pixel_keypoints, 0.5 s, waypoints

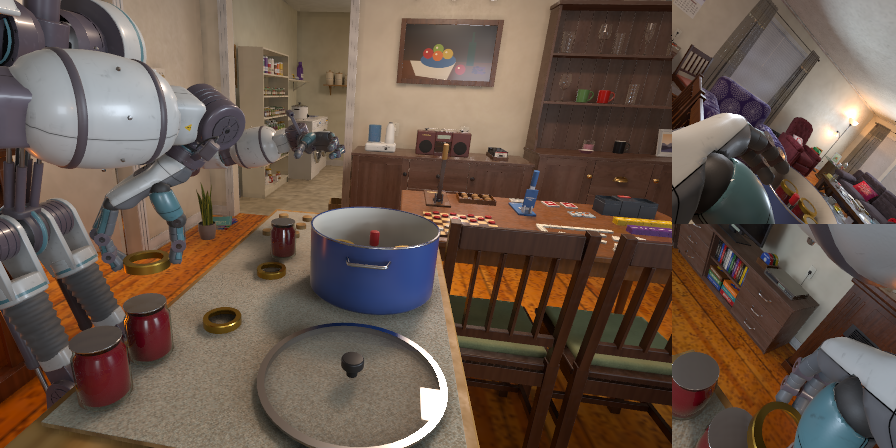R -314 51 657, -4 95 32, -97 4 -25, 65, tips 21 14 153, 34 99 154, 9 99 154. L -63 -214 1195, -18 53 -83, -97 5 24, 84, tips 21 -5 153, 34 -110 154, 9 -110 154. Base. Camera 442, 4 -95 -32

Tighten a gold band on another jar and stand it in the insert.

R299438487330543486282547484t500507500i500497500m500495499 L486371500464395499494390501t500500500i500500500m500500500 B500500500
